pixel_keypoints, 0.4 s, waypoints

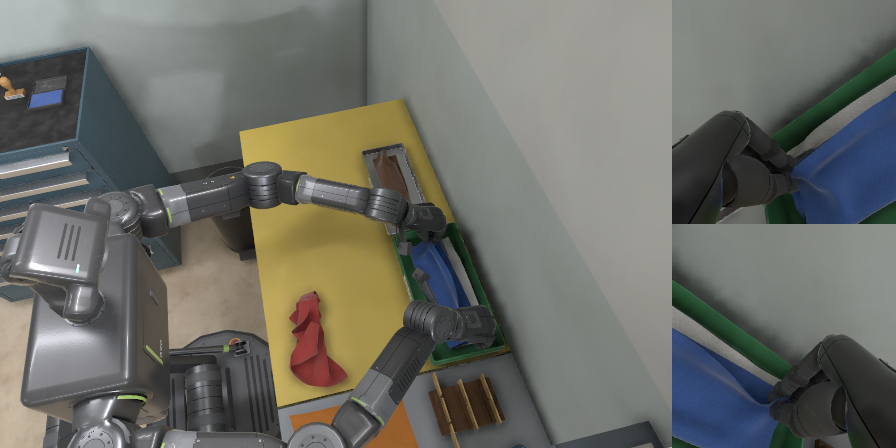R 300 235 980, 17 49 86, 96 -27 -3, 0, tips 14 41 125, 22 50 126, 3 48 125, -12 47 122, -28 49 109. L 237 41 1100, 16 49 86, -96 27 3, 0, tips 14 -43 125, 22 -52 126, 4 -50 126, -13 -47 122, -28 -49 109. Base. Camera 1037, -6 -51 -86

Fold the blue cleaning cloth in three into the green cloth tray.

R642628507631656506642650506t503517494i498490496m500496498r500501500l500501500 L598487507591524506602520506t502481493i497512495m500505497l501500500 B500500500
